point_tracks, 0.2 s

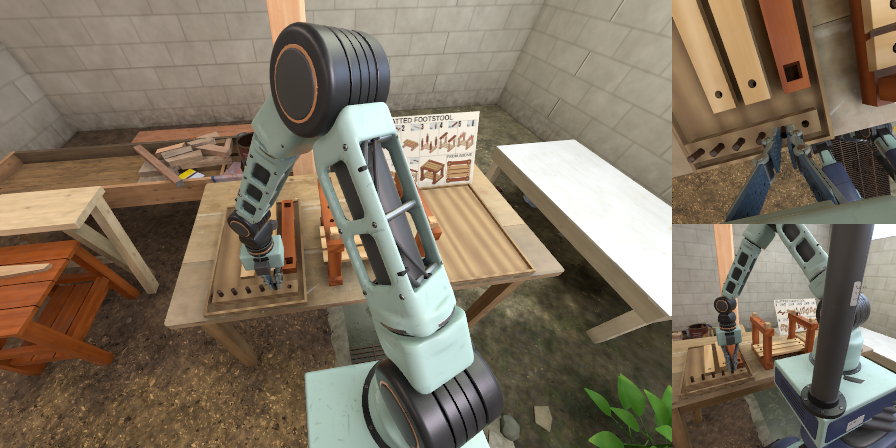R -181 171 739, 0 66 75, 99 -10 9, 11. Base. Camera 1458, 0 -66 -75
0: (264.7, 258.9, 0.649)
1: (268.0, 282.2, 0.738)
2: (278.6, 280.9, 0.741)
base: (0.000, 0.000, 0.000)

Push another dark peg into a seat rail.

0: (263.8, 256.5, 0.641)
1: (269.1, 280.1, 0.730)
2: (276.1, 279.3, 0.732)
